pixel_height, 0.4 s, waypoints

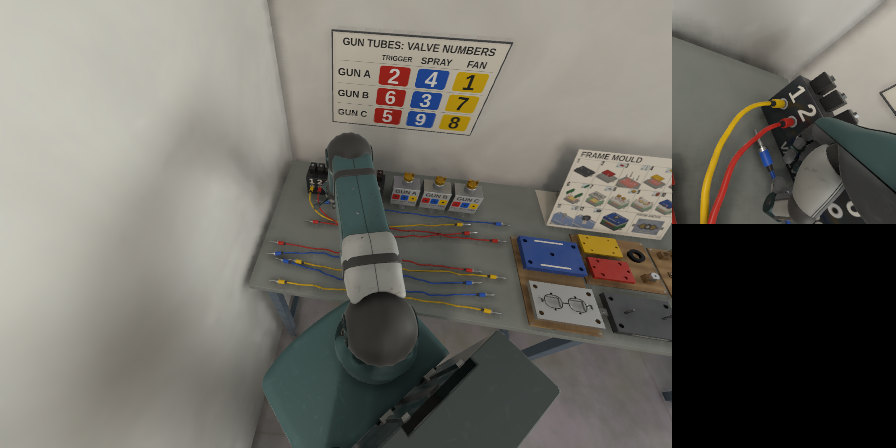R -16 926 763, 13 99 7, -30 -3 95, 12, tips 17 27 106, 18 66 108, 6 44 75. Base. Head -37 55. Camera 953, 0 82 57, 100 0 0

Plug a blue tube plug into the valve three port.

R330201013502483488501t500500500i500500500m500500500 B500500500
